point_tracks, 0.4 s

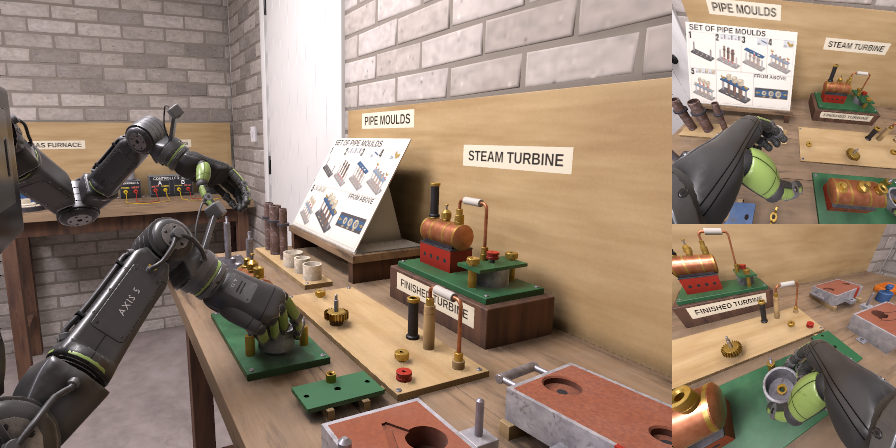R -93 165 765, 20 70 68, 94 7 -34, 35, tips 15 12 124, 15 79 126, 7 45 62, -10 42 56, -22 41 51. L -221 -44 1013, 46 83 -31, -71 13 -69, 62, tips 15 -8 124, 21 -85 125, 4 -86 126, -13 -86 122, -28 -88 109. Camera 1196, -1 -98 -18
0: (252.1, 280.9, 0.683)
1: (260.4, 325.9, 0.774)
2: (291.9, 331.1, 0.755)
3: (0.015, 0.012, 0.124)
4: (0.015, 0.079, 0.126)
5: (0.007, 0.045, 0.062)
6: (-0.010, 0.042, 0.056)
7: (-0.022, 0.041, 0.051)
10: (206.9, 156.2, 1.051)
11: (211.0, 203.8, 0.985)
12: (245.1, 200.0, 1.042)
13: (0.015, -0.008, 0.124)
14: (0.021, -0.085, 0.125)
15: (0.004, -0.086, 0.126)
16: (-0.013, -0.086, 0.122)
17: (-0.028, -0.088, 0.109)

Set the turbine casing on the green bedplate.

0: (252.2, 286.1, 0.684)
1: (264.7, 331.2, 0.773)
2: (287.5, 335.0, 0.759)
3: (0.015, 0.027, 0.123)
4: (0.016, 0.063, 0.123)
7: (-0.021, 0.041, 0.052)
10: (206.8, 156.2, 1.051)
11: (211.0, 203.9, 0.985)
12: (245.0, 200.0, 1.042)
17: (-0.027, -0.087, 0.109)
